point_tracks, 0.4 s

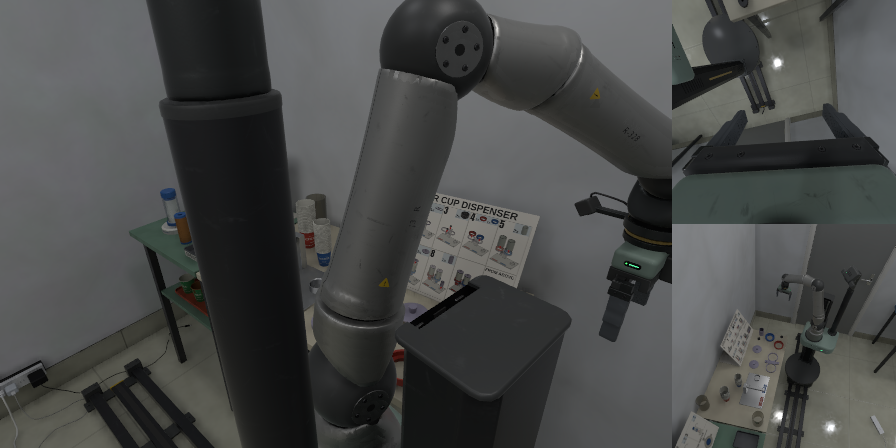R 430 132 574, 5 90 44, 78 -31 54, 110. Base. Camera 700, -5 -90 -44
0: (649.4, 240.6, 0.522)
1: (607.2, 331.7, 0.539)
2: (640.0, 293.8, 0.610)
base: (0.000, 0.000, 0.000)

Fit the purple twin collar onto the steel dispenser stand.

0: (649.0, 240.5, 0.522)
1: (606.9, 331.6, 0.539)
2: (639.8, 293.7, 0.610)
base: (0.104, 0.018, -0.189)
